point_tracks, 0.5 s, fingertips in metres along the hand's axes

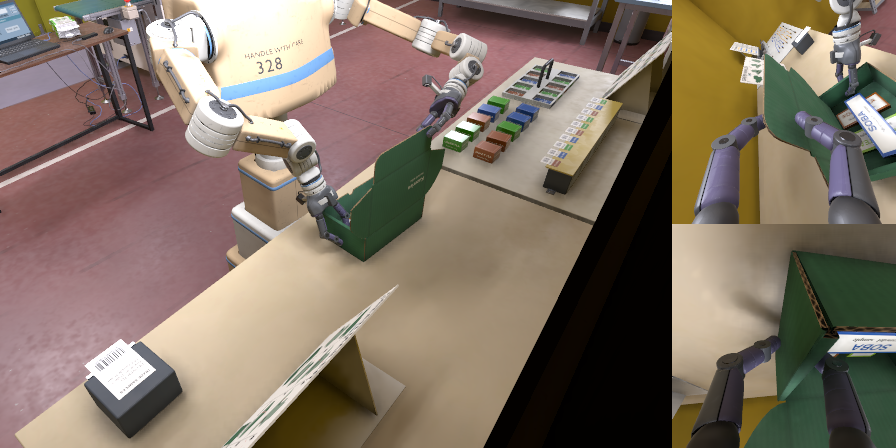R 15 35 1202, 43 81 41, 61 -59 53, 8, tips 0 -12 146, 0 13 147. L 215 -214 1117, -52 75 -40, -45 15 88, 25, tips 0 21 147, 0 -20 147. Base. Camera 831, -1 -77 -64
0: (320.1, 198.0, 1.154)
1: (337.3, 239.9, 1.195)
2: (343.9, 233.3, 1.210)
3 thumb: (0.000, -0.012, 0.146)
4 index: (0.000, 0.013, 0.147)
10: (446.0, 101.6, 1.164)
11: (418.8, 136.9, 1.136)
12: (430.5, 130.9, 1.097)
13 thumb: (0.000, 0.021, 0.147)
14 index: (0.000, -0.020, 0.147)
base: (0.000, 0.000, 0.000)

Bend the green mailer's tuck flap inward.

0: (320.0, 198.2, 1.153)
1: (338.2, 239.1, 1.197)
2: (342.9, 234.4, 1.207)
3 thumb: (0.000, 0.004, 0.138)
4 index: (0.000, -0.011, 0.135)
10: (436.0, 100.3, 1.184)
11: (413.4, 137.9, 1.155)
12: (415.8, 125.6, 1.115)
14 index: (0.000, -0.021, 0.147)
